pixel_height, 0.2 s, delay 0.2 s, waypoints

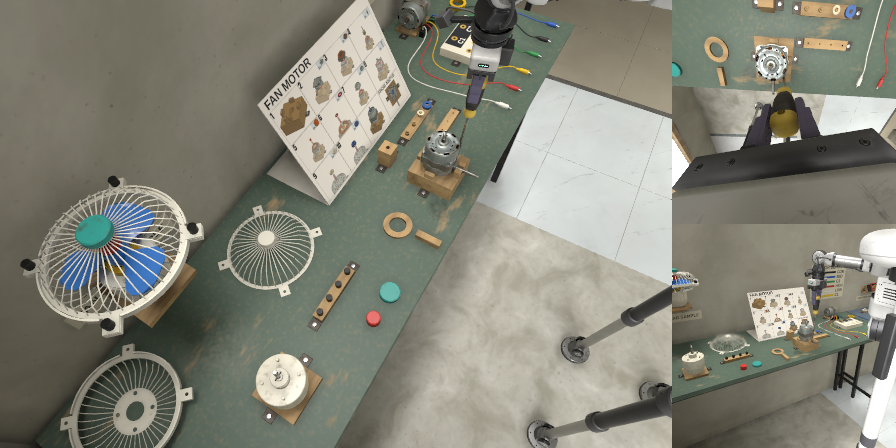R 233 643 664, 0 100 0, 27 0 96, 31. Base. Camera 913, -5 87 50, 100 6 0

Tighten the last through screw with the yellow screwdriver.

R474090268501601500490 B500500500
